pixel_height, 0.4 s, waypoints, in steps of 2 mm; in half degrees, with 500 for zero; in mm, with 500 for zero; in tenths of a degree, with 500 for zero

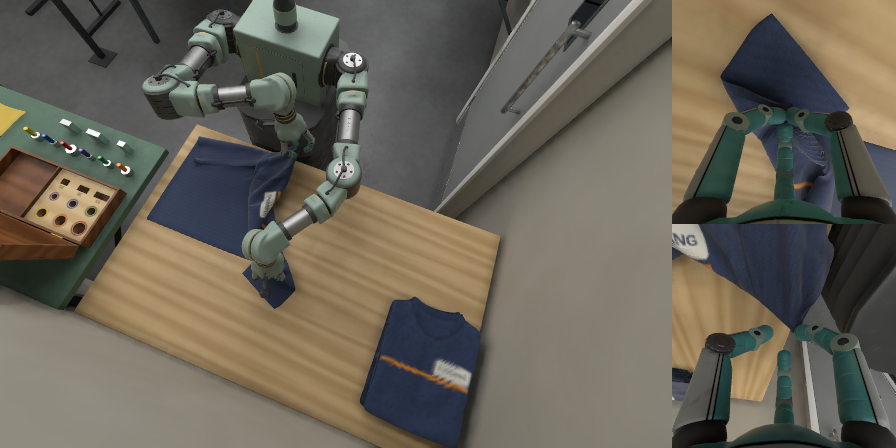R -85 858 552, 16 99 -6, 59 -4 81, 30, tips 0 -23 147, 20 11 147, -20 12 146. L -166 978 168, -5 99 -12, -87 -10 -49, 2, tips 0 10 143, 7 -2 142, -8 -3 142. Base. Camera 1822, 4 94 33, 100 -4 0

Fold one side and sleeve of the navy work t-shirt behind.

R298148482500500500501i500501500m500500500 L277269441502500499512t500482489i477511482m525513481 B500500500
